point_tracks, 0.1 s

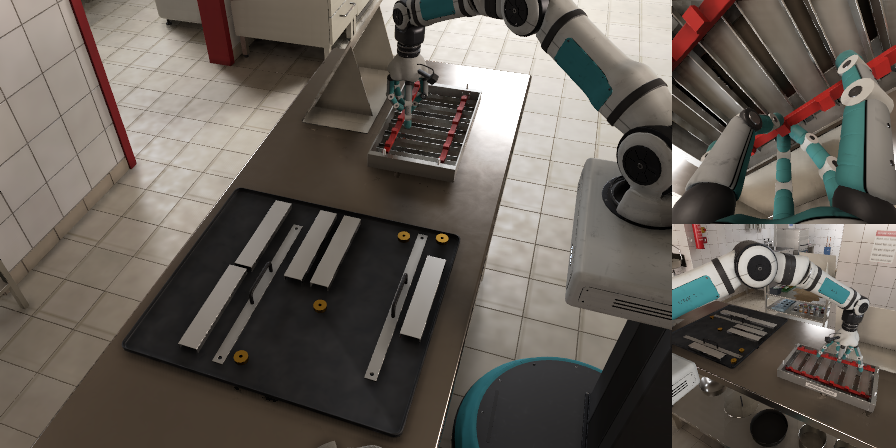R 188 -320 1592, 3 75 66, -94 -20 28, 11, tips 0 -14 147, 89 -29 145, 9 11 146, -8 11 146, -89 -29 145. Base. Camera 933, -4 -72 -69
0: (407.0, 62.8, 1.513)
1: (410.6, 105.1, 1.588)
2: (399.3, 103.4, 1.596)
3: (0.000, -0.014, 0.147)
4: (0.089, -0.029, 0.145)
5: (0.009, 0.011, 0.146)
6: (-0.008, 0.011, 0.146)
7: (-0.089, -0.029, 0.145)
base: (0.000, 0.000, 0.000)

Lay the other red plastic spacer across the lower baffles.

0: (406.9, 65.9, 1.519)
1: (408.3, 107.5, 1.596)
2: (401.1, 106.4, 1.601)
3: (0.000, 0.000, 0.138)
4: (0.090, -0.029, 0.145)
5: (0.007, 0.001, 0.141)
6: (-0.006, 0.001, 0.141)
